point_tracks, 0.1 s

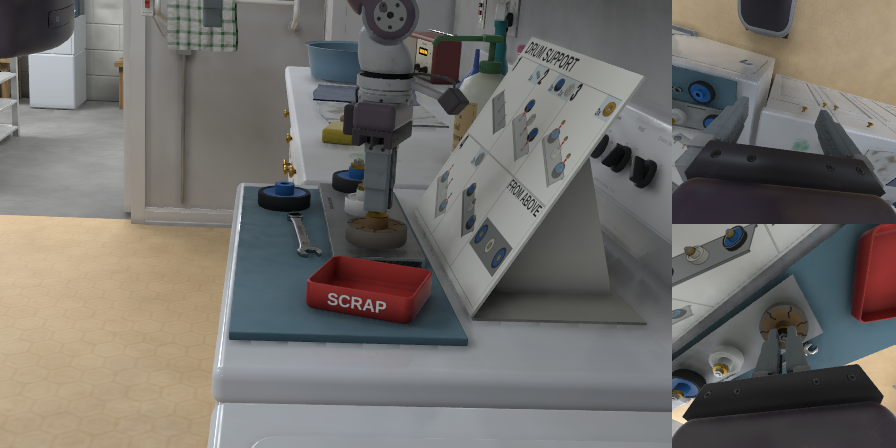R 52 -30 1162, -5 96 28, -32 25 -92, 12. L -200 -335 1539, -5 96 28, -14 -28 95, 94. Base. Camera 370, 6 -96 -28
0: (384.0, 100.9, 1.128)
1: (381.0, 195.7, 1.176)
2: (373.8, 201.6, 1.147)
10: (212.4, -61.3, 1.506)
11: (210.5, 13.4, 1.594)
12: (211.8, 18.8, 1.485)
base: (0.000, 0.000, 0.000)

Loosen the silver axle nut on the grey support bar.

0: (383.9, 101.0, 1.128)
1: (382.2, 195.0, 1.181)
2: (372.1, 202.7, 1.142)
10: (212.4, -61.3, 1.506)
11: (210.5, 13.5, 1.593)
12: (211.7, 18.8, 1.485)
